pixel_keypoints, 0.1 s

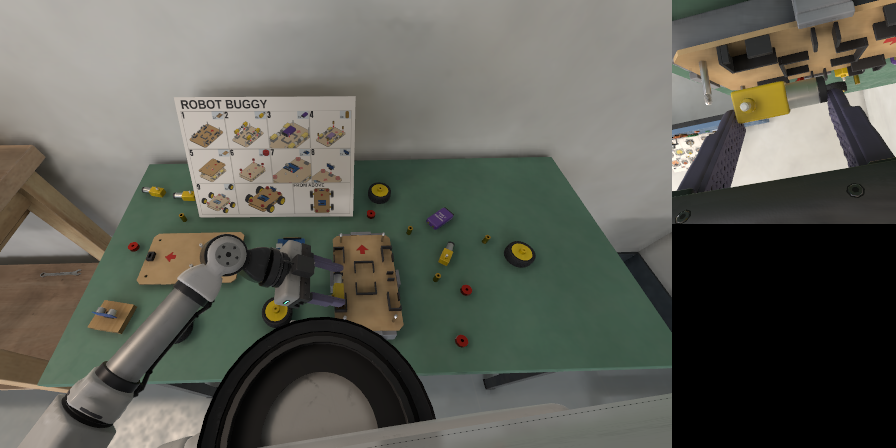R 2 121 574, 83 31 47, -3 -81 58, 62. Base. Head -7 54. Camera 634, 0 -58 -81

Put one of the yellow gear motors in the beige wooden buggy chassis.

R447571516501618517500566511
